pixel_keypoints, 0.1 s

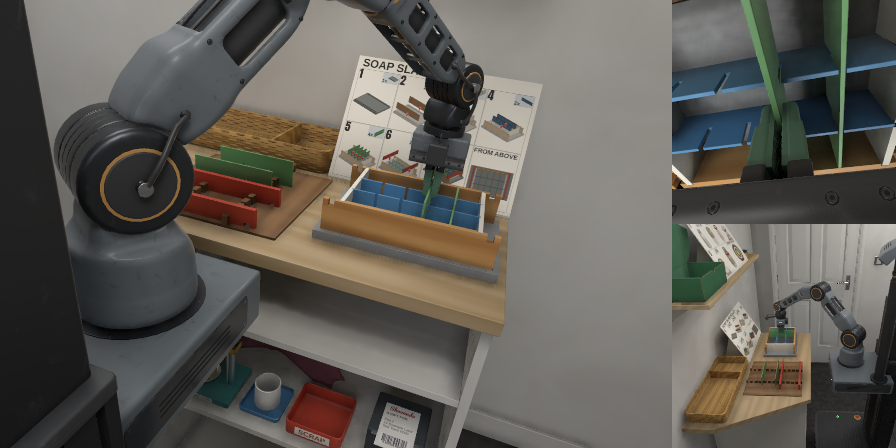R 174 -66 854, -11 88 46, 95 23 -23, 3. Base. Camera 415, 11 -88 -46

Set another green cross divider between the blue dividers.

R607350500589444499599448501 B500500500
